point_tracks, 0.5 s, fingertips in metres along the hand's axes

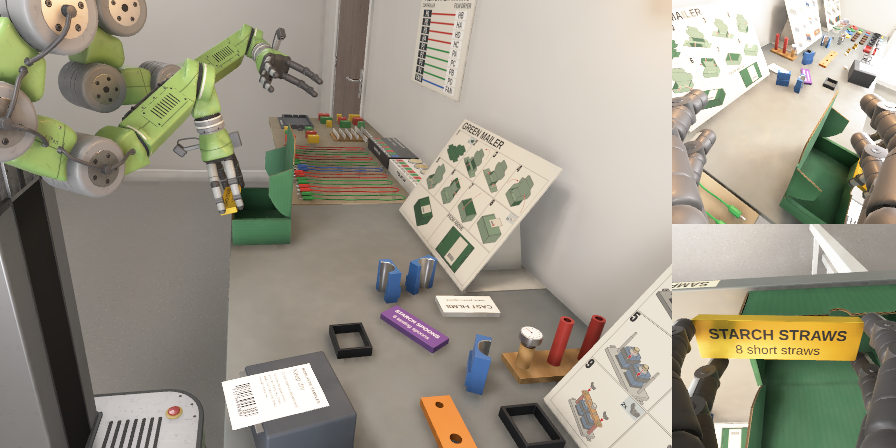R -237 -69 1065, 19 88 44, -15 -41 90, 126, tips 18 -77 145, 18 69 148, -18 67 148, -18 -59 151. L -104 -353 1183, 56 64 -53, -74 9 -67, 120, tips 18 68 147, 18 -68 147, -18 -68 147, -18 68 147. Base. Camera 1353, 7 -91 -41
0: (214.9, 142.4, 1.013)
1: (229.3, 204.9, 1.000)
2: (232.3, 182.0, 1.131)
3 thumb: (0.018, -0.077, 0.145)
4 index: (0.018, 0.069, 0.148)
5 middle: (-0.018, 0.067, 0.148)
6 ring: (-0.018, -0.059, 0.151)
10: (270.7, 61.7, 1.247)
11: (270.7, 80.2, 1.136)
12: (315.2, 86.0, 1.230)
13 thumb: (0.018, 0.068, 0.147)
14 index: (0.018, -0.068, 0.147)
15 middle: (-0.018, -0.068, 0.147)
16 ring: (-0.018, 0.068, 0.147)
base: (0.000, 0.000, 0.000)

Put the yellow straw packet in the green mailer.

0: (217.2, 138.2, 1.049)
1: (231.4, 197.8, 1.042)
2: (233.2, 177.3, 1.163)
3 thumb: (0.018, -0.072, 0.146)
4 index: (0.018, 0.068, 0.148)
5 middle: (-0.018, 0.068, 0.148)
6 ring: (-0.018, -0.068, 0.148)
10: (270.7, 61.7, 1.247)
11: (270.6, 80.1, 1.136)
12: (315.2, 86.0, 1.230)
13 thumb: (0.018, 0.069, 0.147)
